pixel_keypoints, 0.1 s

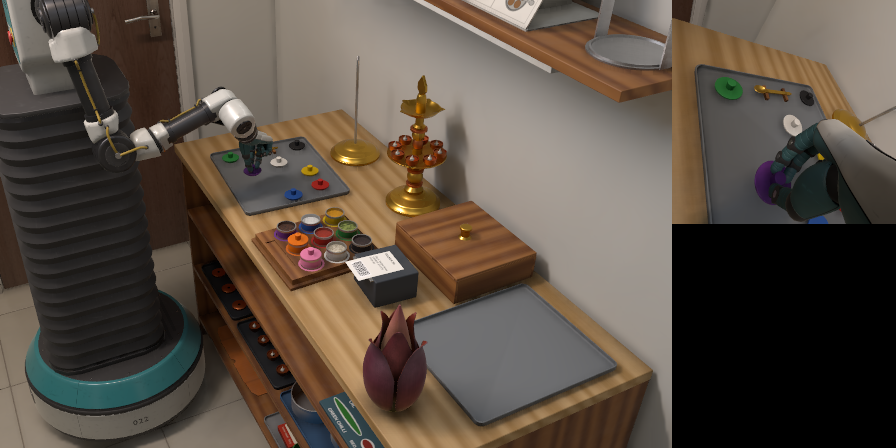R -233 -164 2140, -1 83 56, 32 -52 79, 7, tips 15 34 124, 24 57 125, 6 55 124, -9 40 61, -21 39 55. Base. Camera 1924, 2 -83 -56

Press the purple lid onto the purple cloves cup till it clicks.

R418350475419411477422406474t501512497i498493498m500495498r500500498l500500499 B500500500
